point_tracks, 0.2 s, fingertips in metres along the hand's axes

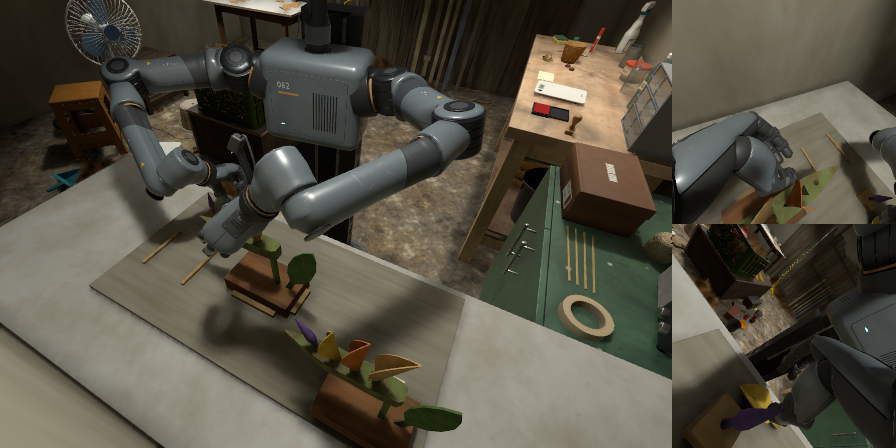R -288 -85 958, 25 64 72, 28 -76 58, 46, tips 17 16 123, 26 78 125, 6 78 124, -13 40 66. L -216 12 629, -33 9 94, 63 -72 29, 14, tips 17 -31 123, 25 -62 125, 6 -62 124, -13 -40 67. Base. Camera 691, 4 -70 -71
0: (213.6, 161.3, 0.871)
1: (229.8, 201.9, 0.939)
2: (240.2, 185.7, 0.977)
3 thumb: (0.017, 0.016, 0.123)
4 index: (0.026, 0.078, 0.125)
5 middle: (0.006, 0.078, 0.124)
6 ring: (-0.013, 0.040, 0.066)
10: (221.9, 223.7, 0.516)
11: (227.5, 222.6, 0.634)
12: (214.3, 235.6, 0.624)
13 thumb: (0.017, -0.031, 0.123)
14 index: (0.025, -0.062, 0.125)
15 middle: (0.006, -0.062, 0.124)
16 ring: (-0.013, -0.040, 0.067)
base: (0.000, 0.000, 0.000)

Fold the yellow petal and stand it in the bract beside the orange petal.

0: (213.6, 168.2, 0.878)
1: (230.9, 206.8, 0.950)
2: (240.8, 189.9, 0.986)
3 thumb: (0.017, 0.015, 0.123)
4 index: (0.026, 0.078, 0.124)
10: (221.9, 223.4, 0.516)
11: (227.5, 222.3, 0.634)
12: (214.2, 235.4, 0.624)
14 index: (0.025, -0.061, 0.125)
